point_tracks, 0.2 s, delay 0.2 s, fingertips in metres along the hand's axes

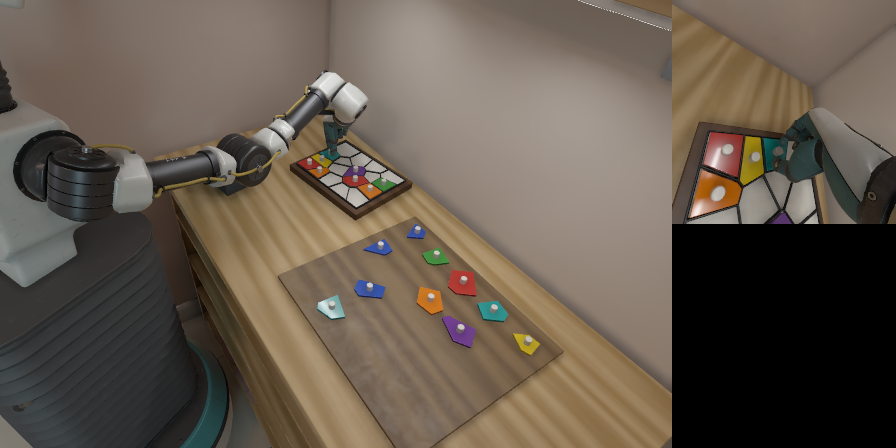R -15 -223 1300, -4 73 68, -26 -66 70, 10, tips 15 29 124, 15 65 125, 6 43 74, -10 40 66, -21 39 59. Base. Camera 772, 4 -73 -68
0: (331.5, 109.3, 1.219)
1: (331.3, 149.5, 1.290)
2: (328.6, 143.8, 1.311)
3 thumb: (0.015, 0.029, 0.124)
4 index: (0.015, 0.065, 0.125)
5 middle: (0.006, 0.043, 0.074)
6 ring: (-0.010, 0.040, 0.066)
7 little: (-0.021, 0.039, 0.059)
base: (0.000, 0.000, 0.000)

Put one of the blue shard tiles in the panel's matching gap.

0: (345.2, 110.8, 1.171)
1: (342.9, 152.5, 1.241)
2: (342.6, 146.3, 1.264)
3 thumb: (0.016, 0.028, 0.124)
